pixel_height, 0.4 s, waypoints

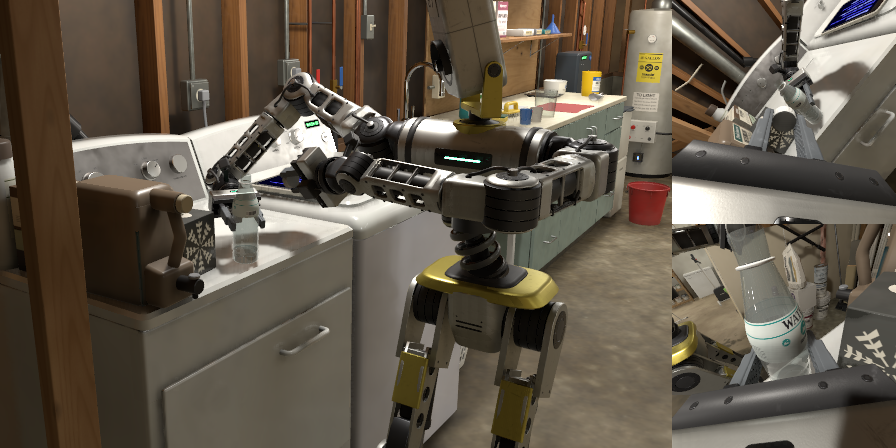R -194 456 1566, 39 26 -88, -91 -2 -41, 56. L -85 328 1433, -59 24 77, 54 82 17, 30. Camera 547, 0 28 96, 100 0 0

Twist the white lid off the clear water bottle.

R242218098495502496492 L289176225498517532490
